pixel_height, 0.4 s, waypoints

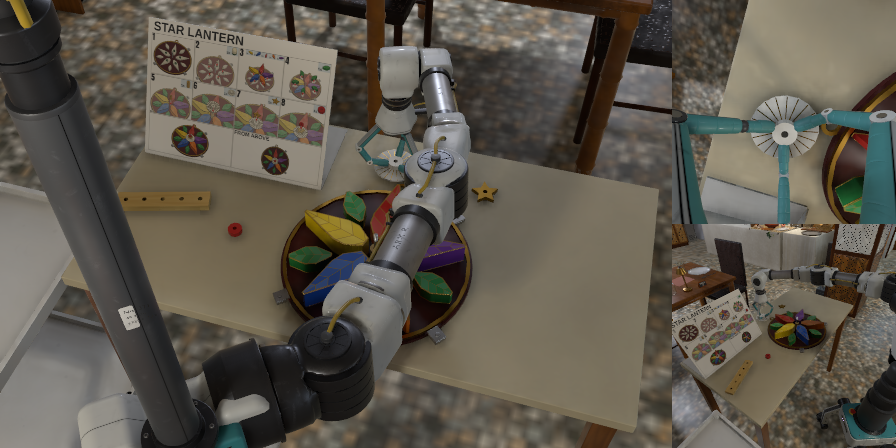R 77 1312 1203, 0 100 0, -41 0 -91, 27, tips 0 -19 167, 18 10 167, -16 9 167. Base. Camera 1304, -3 78 63, 100 4 0

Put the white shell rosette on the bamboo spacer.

R391162056500499501485t500503498i497498499m503498499 B500501500
